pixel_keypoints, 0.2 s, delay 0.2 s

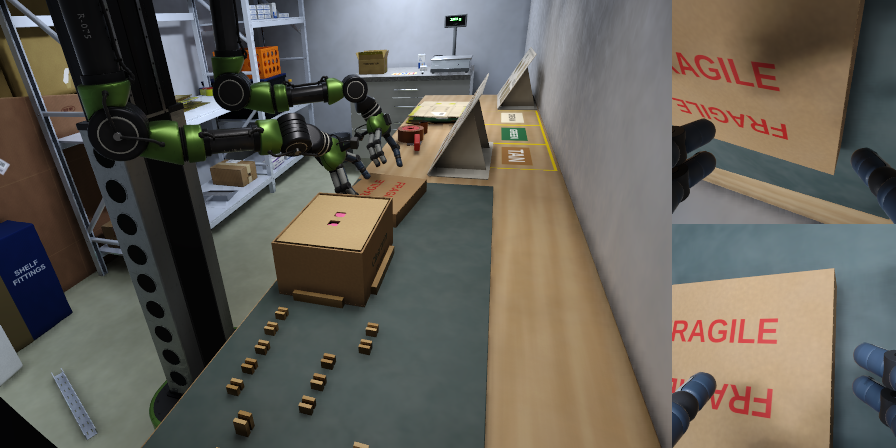R 63 -96 1059, 62 67 40, -29 67 -68, 88, tips 0 -53 145, 12 52 146, -12 52 146. L 159 -186 1216, 28 95 -15, 63 -6 77, 87, tips 0 53 146, 12 -52 146, -12 -52 147. Base. Camera 496, -7 -89 -45

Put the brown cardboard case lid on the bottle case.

R495404511530435513519476509t500501500i500500500m500500500 L541362507563417509541415504t500500500i500500500m500500500 B500500500
